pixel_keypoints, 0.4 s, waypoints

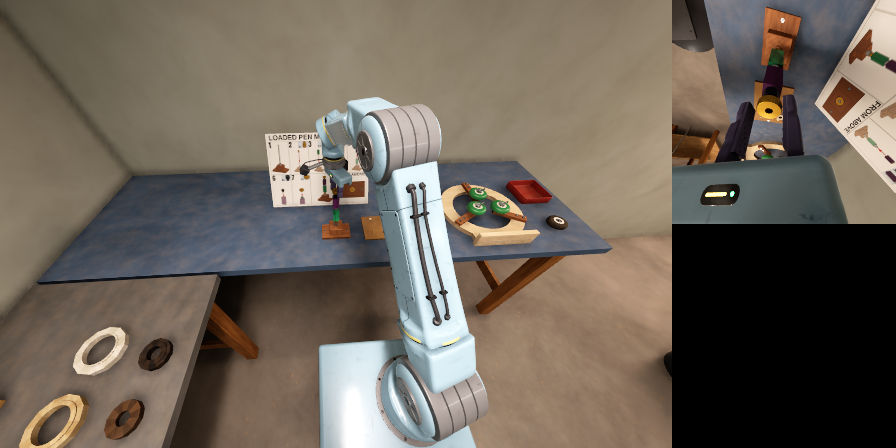R -7 -122 748, 0 68 73, -48 -64 60, 34. Camera 1508, 0 -67 -74

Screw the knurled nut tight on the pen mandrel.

R494399488502449508486447472
